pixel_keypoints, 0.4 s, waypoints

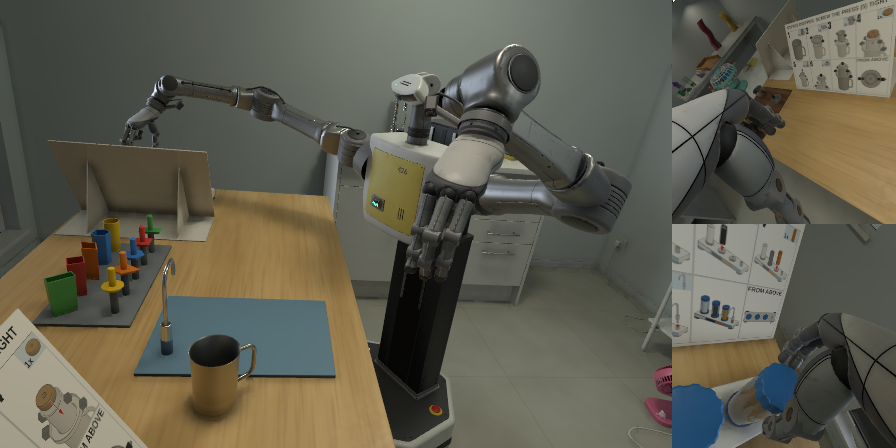R -669 -255 1536, -11 91 39, -65 24 -73, 67, tips 12 9 134, 25 92 135, 7 92 135, -11 43 71. L 127 30 571, -10 92 39, 48 -29 83, 104, tips 9 10 133, 25 -112 135, 6 -113 135, -11 -113 131. Base. Camera 601, 10 -92 -39

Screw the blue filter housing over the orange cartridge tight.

R305337500318386505296393493m500500500r500500500 L616399499 B500500500
